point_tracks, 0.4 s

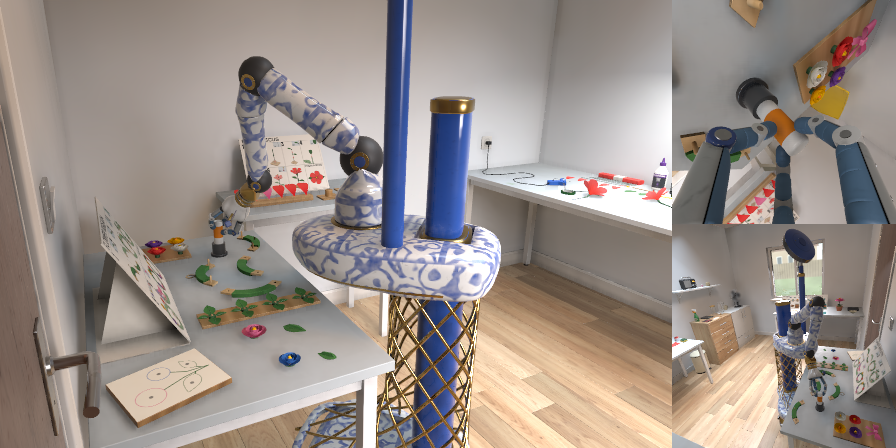R -377 9 1623, -60 55 58, -59 -79 16, 27, tips 0 -18 145, 21 10 146, -21 10 146. Base. Camera 595, 0 -95 -30
0: (237.3, 204.7, 1.553)
1: (223.5, 231.6, 1.619)
2: (215.7, 220.2, 1.626)
3: (0.000, -0.018, 0.145)
4: (0.021, 0.010, 0.146)
5: (-0.021, 0.010, 0.146)
base: (0.000, 0.000, 0.000)

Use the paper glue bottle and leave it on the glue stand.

0: (236.8, 198.5, 1.545)
1: (221.7, 223.8, 1.612)
2: (216.4, 216.3, 1.617)
3: (0.000, -0.017, 0.145)
4: (0.013, 0.007, 0.143)
5: (-0.014, 0.008, 0.143)
